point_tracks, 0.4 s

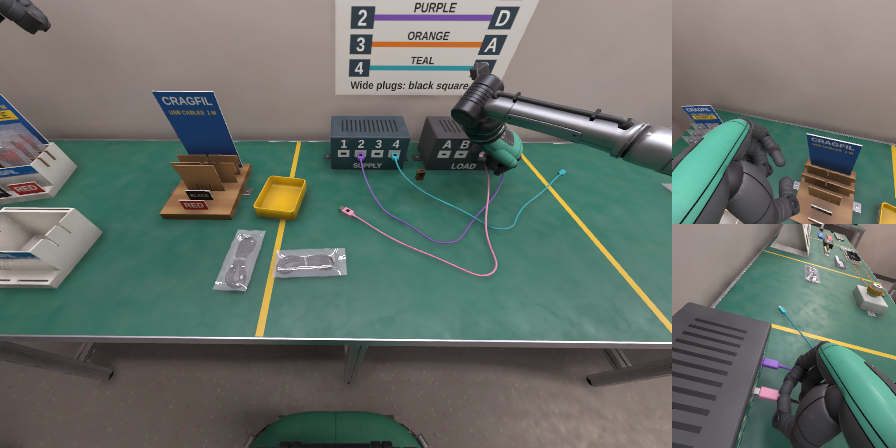R 353 -144 576, 7 31 95, 98 13 -12, 0, tips 18 41 107, 19 51 108, 7 45 63, -10 43 56, -22 42 51. L -336 -226 281, 34 39 86, 63 59 -51, 5, tips 17 -32 107, 18 -61 108, 6 -44 74, -10 -40 66, -22 -39 59. Base. Head 0 35. Camera 389, 0 -65 -76
0: (513.3, 129.2, 0.462)
1: (477.3, 162.8, 0.577)
2: (486.0, 163.6, 0.575)
3: (0.018, 0.041, 0.107)
4: (0.019, 0.051, 0.108)
5: (0.007, 0.045, 0.063)
6: (-0.010, 0.043, 0.056)
7: (-0.022, 0.042, 0.051)
10: (-169.5, -141.7, 0.178)
11: (49.9, 33.2, 0.275)
12: (49.5, 29.5, 0.288)
13: (0.017, -0.032, 0.107)
14: (0.018, -0.061, 0.108)
15: (0.006, -0.044, 0.074)
16: (-0.010, -0.040, 0.066)
17: (-0.022, -0.039, 0.059)
base: (0.000, 0.000, 0.000)
head: (-0.001, 0.618)

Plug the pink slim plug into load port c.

0: (510.8, 128.9, 0.468)
1: (475.8, 161.5, 0.584)
2: (484.4, 162.4, 0.581)
3: (0.021, 0.059, 0.094)
4: (0.023, 0.034, 0.095)
5: (0.007, 0.044, 0.063)
7: (-0.021, 0.042, 0.051)
10: (-163.8, -139.4, 0.180)
11: (52.0, 33.7, 0.277)
12: (51.5, 30.0, 0.289)
13: (0.018, -0.032, 0.106)
14: (0.018, -0.062, 0.108)
16: (-0.010, -0.041, 0.066)
17: (-0.021, -0.039, 0.059)
